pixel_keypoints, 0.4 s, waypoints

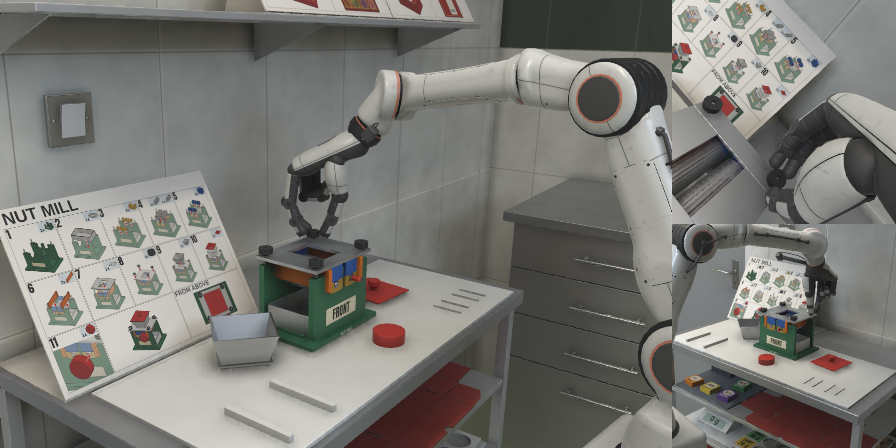R -42 4 1306, -6 96 28, -96 -13 26, 21, tips 20 45 177, 34 88 178, 9 86 178, -14 57 94, -30 56 85. Base. Camera 530, 2 -96 -27

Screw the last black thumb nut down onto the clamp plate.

R479414499485509497471503502t502511498i499498499m500498498r500500499l500500499 B500500500
